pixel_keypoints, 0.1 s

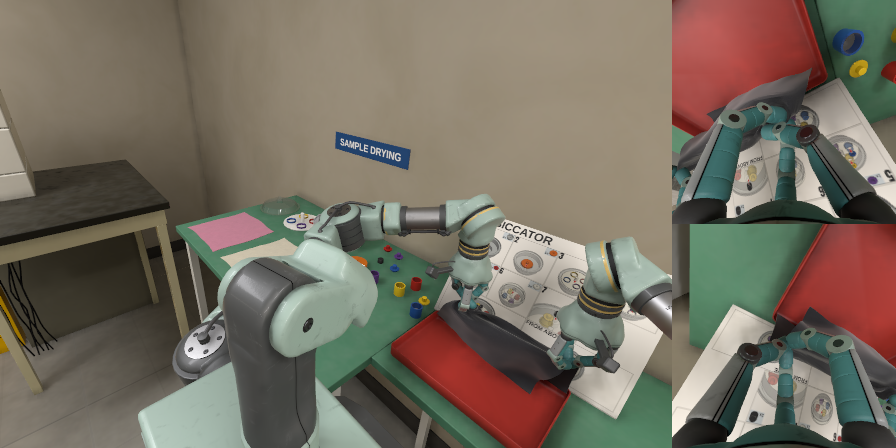R 449 265 625, 8 85 51, -65 -34 68, 4, tips 0 3 144, 10 6 140, -12 10 144. L 303 187 775, 8 85 52, -65 -35 67, 8, tips 0 -21 132, 9 0 139, -6 2 137. Base. Camera 616, 3 -90 -44

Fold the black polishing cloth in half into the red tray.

R746642512736715507717699516t500520485i487492492m527482481 L628560509618615506626622512t500501501i485503491m511501494 B500500500
